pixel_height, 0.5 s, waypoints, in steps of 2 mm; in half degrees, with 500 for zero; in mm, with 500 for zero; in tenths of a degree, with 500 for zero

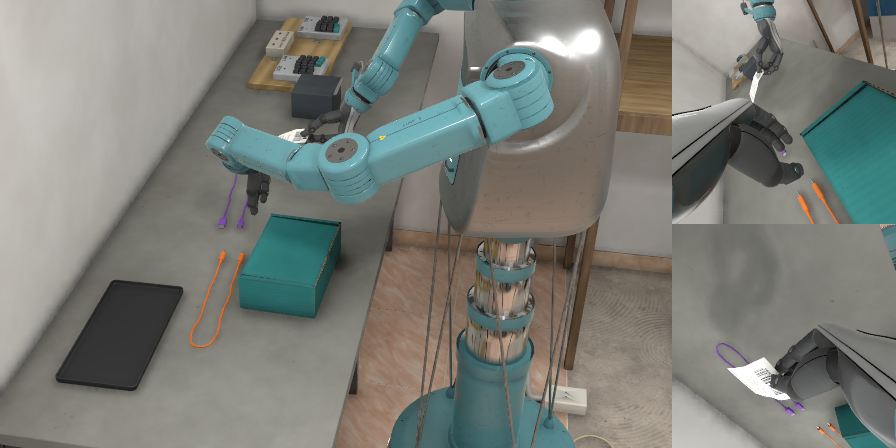R -59 1082 2037, -96 27 -2, 27 96 -5, 0, tips 15 41 123, 21 50 125, 3 51 123. L -152 1068 1726, 0 100 0, -21 0 -98, 30, tips 15 -24 124, 21 -69 125, 4 -69 125. Base. Camera 2026, 0 54 84, 100 -1 0

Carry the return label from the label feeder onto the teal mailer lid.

R302154478498500491500t504524489i498482491m501493497 L256201479t500500500i500500500m500500500 B500500500
